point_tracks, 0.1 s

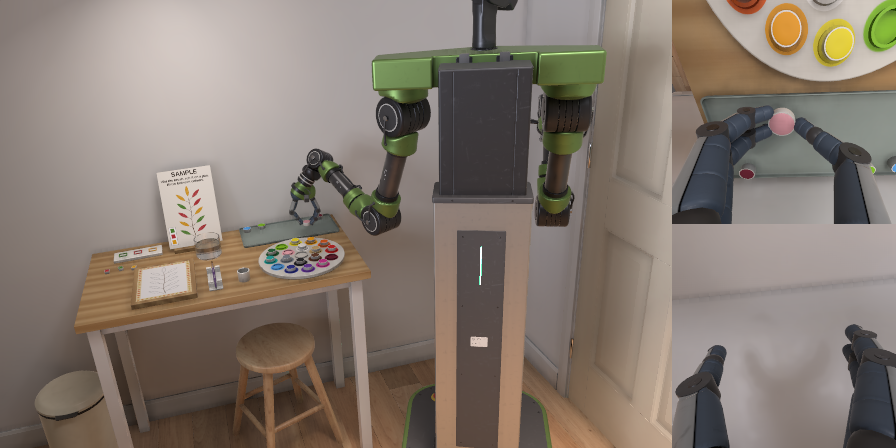R 744 -378 2213, 21 -29 93, -5 -96 -28, 126, tips 0 -75 146, 12 74 147, -12 74 147. L -110 -13 2270, 7 91 40, -99 12 -9, 21, tips 0 19 145, 12 -19 146, -12 -19 146. Base. Camera 1746, -7 -91 -40
0: (545.8, 122.2, 2.101)
1: (541.1, 137.9, 2.234)
2: (543.2, 97.0, 2.192)
3: (0.000, -0.075, 0.146)
4: (0.012, 0.074, 0.147)
5: (-0.012, 0.074, 0.147)
10: (302.0, 189.0, 2.221)
11: (299.5, 220.1, 2.268)
12: (310.6, 218.7, 2.271)
13: (0.000, 0.019, 0.145)
14: (0.012, -0.019, 0.146)
15: (-0.012, -0.019, 0.146)
base: (0.000, 0.000, 0.000)

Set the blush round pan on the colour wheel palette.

10: (294.4, 195.6, 2.164)
11: (294.0, 227.2, 2.211)
12: (301.3, 226.3, 2.213)
13: (0.000, 0.009, 0.141)
14: (0.012, -0.011, 0.143)
15: (-0.012, -0.010, 0.143)
base: (0.000, 0.000, -0.001)
